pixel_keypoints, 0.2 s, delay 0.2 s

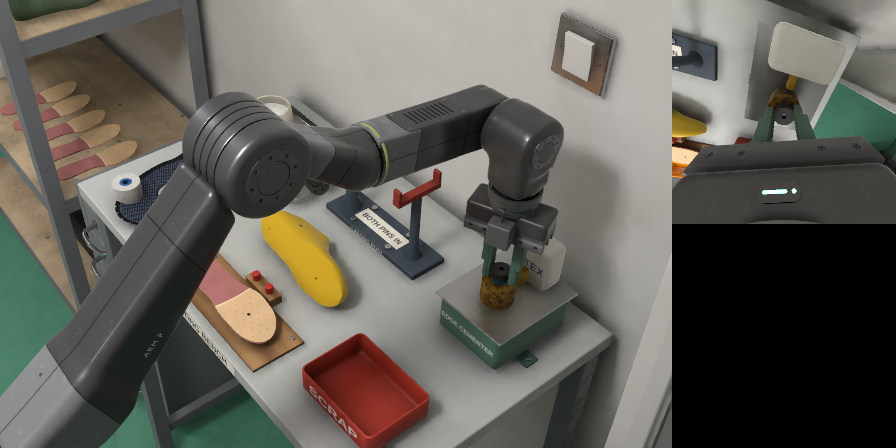R 231 65 1179, 0 75 66, 86 34 -39, 27. Base. Camera 953, -1 -75 -66

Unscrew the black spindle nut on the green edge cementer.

R675469500649564496678571505 B500500500
